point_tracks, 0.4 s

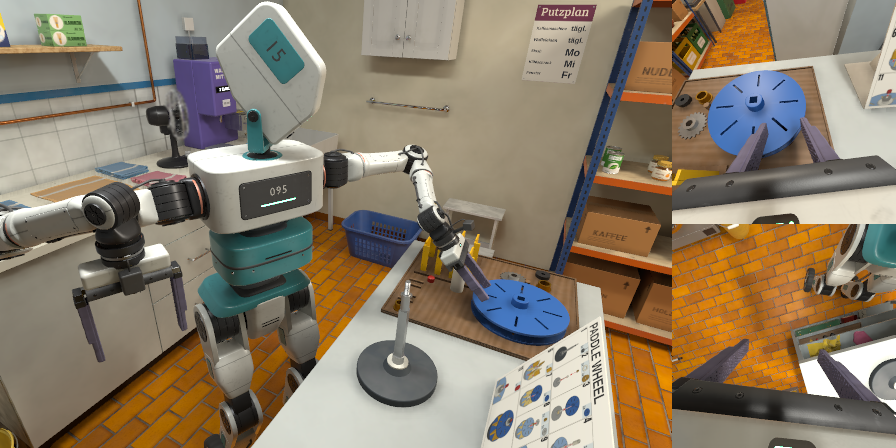R -350 205 717, -3 90 44, 80 -24 54, 128. L 428 190 1140, 61 79 7, -40 39 -83, 60. Base. Camera 768, 3 -90 -44
0: (128.8, 280.5, 0.665)
1: (95.8, 352.8, 0.677)
2: (183.3, 320.5, 0.757)
10: (458.6, 256.4, 1.131)
11: (481.8, 296.4, 1.107)
12: (484.4, 281.8, 1.173)
base: (0.000, 0.000, 0.000)

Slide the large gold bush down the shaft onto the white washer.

0: (128.9, 280.6, 0.664)
1: (95.8, 352.8, 0.677)
2: (183.3, 320.6, 0.757)
10: (485.3, 251.3, 1.168)
11: (513.2, 284.9, 1.161)
12: (505.9, 270.2, 1.232)
